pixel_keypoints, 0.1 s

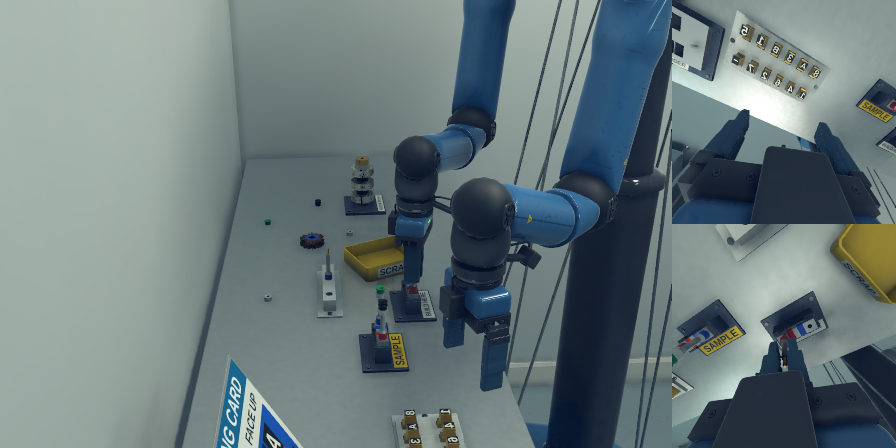R 142 89 1346, 2 91 42, 30 -40 87, 14. L 184 183 995, 2 91 42, -33 -39 86, 94. Base. Camera 735, -2 -91 -42

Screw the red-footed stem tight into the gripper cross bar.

R578482500579577500574564500 L639583500 B500500500
